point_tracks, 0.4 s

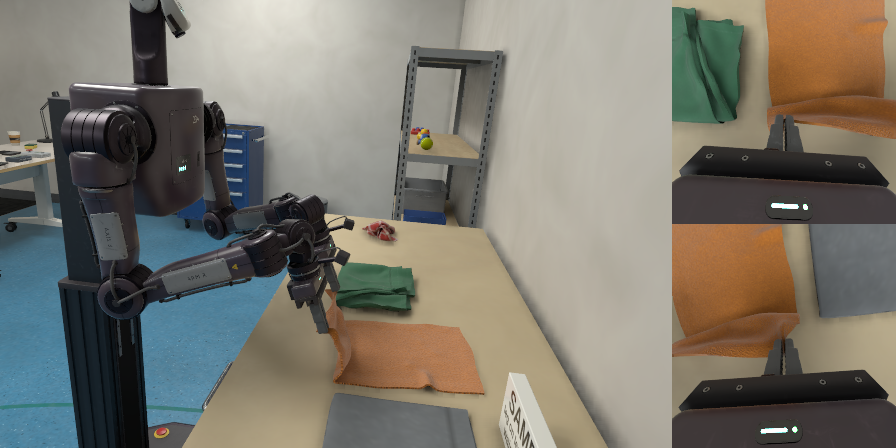R -29 219 991, 27 94 23, -14 28 -95, 4. L -3 158 1188, 32 92 23, -14 28 -95, 2. Base. Camera 1417, 6 -95 -29
0: (305.9, 274.2, 0.963)
1: (322.6, 322.4, 1.002)
2: (320.7, 327.8, 0.980)
10: (318.5, 242.1, 1.160)
11: (333.3, 286.3, 1.177)
12: (334.5, 282.7, 1.198)
base: (0.000, 0.000, 0.000)

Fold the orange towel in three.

0: (282.0, 277.2, 0.972)
1: (303.9, 324.1, 1.007)
2: (302.0, 328.6, 0.988)
10: (298.2, 245.2, 1.169)
11: (317.2, 287.8, 1.183)
12: (318.8, 283.9, 1.206)
